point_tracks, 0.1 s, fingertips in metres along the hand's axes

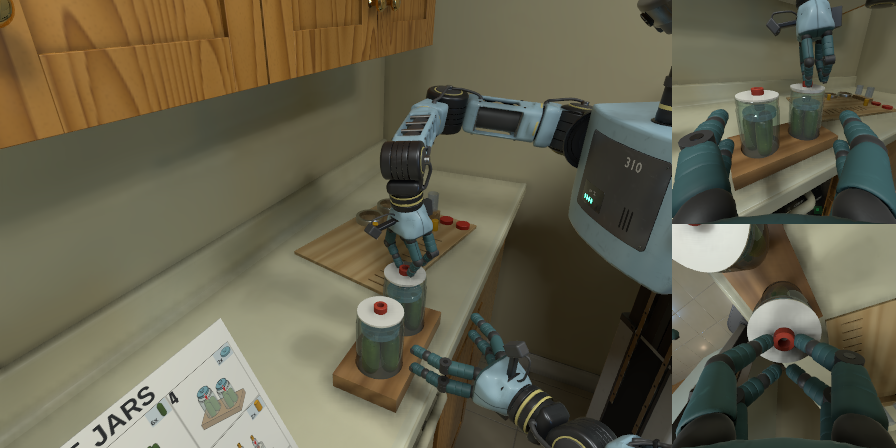R 151 76 817, 17 83 53, -50 -39 77, 19, tips 18 -17 131, 19 18 131, -19 10 129, -19 -10 129. L 183 195 671, -54 -37 76, 84 -27 46, 112, tips 19 66 131, 19 -66 131, -19 -66 131, -19 66 131. Base. Camera 622, -3 -89 -46
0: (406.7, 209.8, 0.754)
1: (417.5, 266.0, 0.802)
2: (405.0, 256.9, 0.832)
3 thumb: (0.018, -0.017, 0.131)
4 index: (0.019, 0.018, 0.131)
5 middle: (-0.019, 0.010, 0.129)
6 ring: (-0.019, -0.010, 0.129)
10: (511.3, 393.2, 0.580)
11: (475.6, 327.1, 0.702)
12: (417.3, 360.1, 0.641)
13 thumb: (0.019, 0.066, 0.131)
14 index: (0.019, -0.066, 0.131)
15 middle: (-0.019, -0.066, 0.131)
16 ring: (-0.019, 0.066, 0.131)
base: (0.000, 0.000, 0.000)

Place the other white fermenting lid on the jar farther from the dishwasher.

0: (406.8, 212.4, 0.756)
1: (415.1, 266.4, 0.811)
2: (407.4, 260.8, 0.829)
3 thumb: (0.018, -0.012, 0.129)
4 index: (0.019, 0.009, 0.128)
5 middle: (-0.019, 0.009, 0.128)
6 ring: (-0.019, -0.010, 0.128)
10: (511.2, 393.0, 0.580)
11: (475.6, 326.9, 0.702)
12: (417.3, 359.9, 0.641)
